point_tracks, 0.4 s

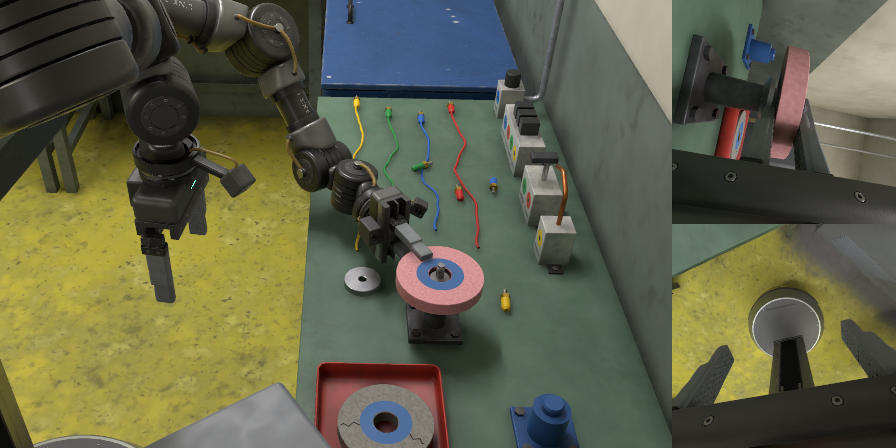R -179 38 894, -1 78 62, -16 61 -77, 110. L 127 54 1135, 47 55 -69, 1 -78 -62, 20. Camera 842, 1 -78 -62
0: (168.9, 170.6, 0.820)
1: (197.9, 221.6, 0.945)
2: (162.6, 294.0, 0.844)
10: (379.9, 215.2, 1.218)
11: (422.1, 249.4, 1.123)
12: (419.9, 269.8, 1.147)

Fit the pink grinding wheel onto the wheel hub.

0: (167.9, 170.4, 0.819)
1: (197.1, 221.4, 0.944)
2: (161.7, 293.9, 0.844)
10: (379.5, 219.1, 1.223)
11: (421.1, 257.9, 1.133)
12: (420.0, 268.3, 1.146)
